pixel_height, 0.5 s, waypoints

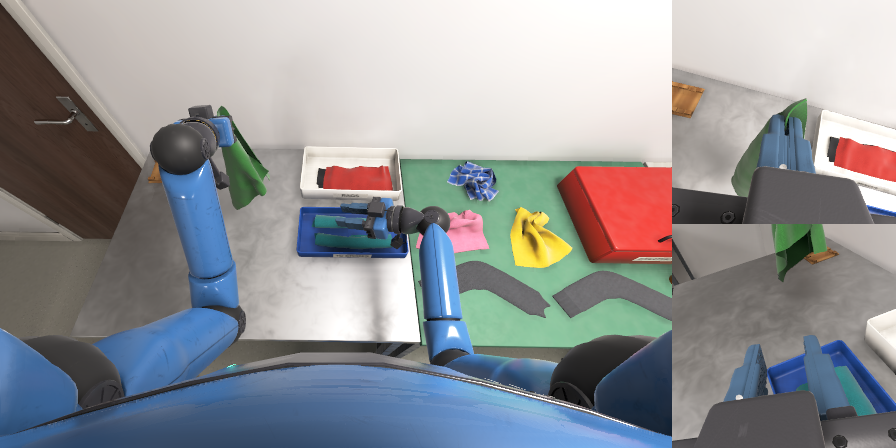R 20 666 408, -91 31 28, 29 0 96, 34. L -250 453 510, -8 53 85, 100 0 9, 2. Base. Head 0 60. Camera 891, 0 87 50, 100 0 0

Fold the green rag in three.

L227121431485506488498 B500500500
